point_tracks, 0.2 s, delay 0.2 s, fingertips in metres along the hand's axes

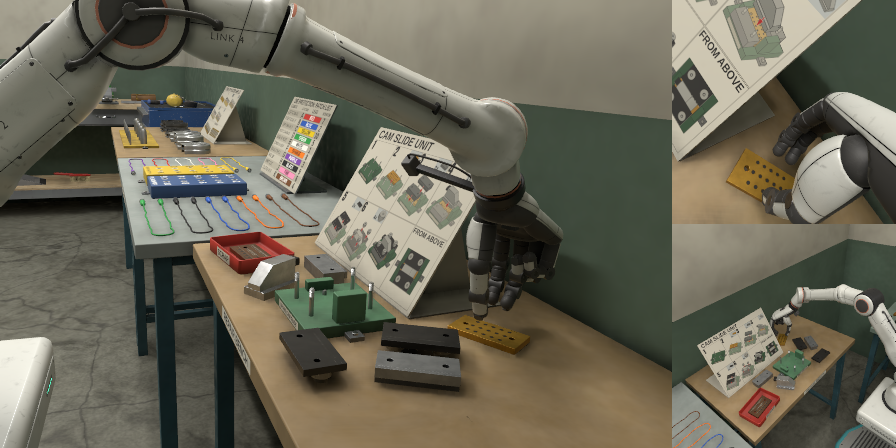R 235 116 874, -7 96 26, 64 -16 75, 45, tips 22 34 176, 33 100 178, 9 99 178, -14 57 93, -30 55 84. Base. Camera 389, 4 -96 -26
0: (501.4, 223.3, 0.843)
1: (480.7, 305.3, 0.849)
2: (499.3, 294.2, 0.898)
3 thumb: (0.022, 0.034, 0.176)
4 index: (0.033, 0.100, 0.178)
5 middle: (0.009, 0.099, 0.178)
6 ring: (-0.014, 0.057, 0.093)
7 little: (-0.030, 0.055, 0.084)
base: (0.000, 0.000, 0.000)

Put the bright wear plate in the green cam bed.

0: (500.6, 231.6, 0.847)
1: (481.0, 313.3, 0.854)
2: (499.6, 301.3, 0.903)
3 thumb: (0.022, 0.033, 0.176)
4 index: (0.033, 0.099, 0.178)
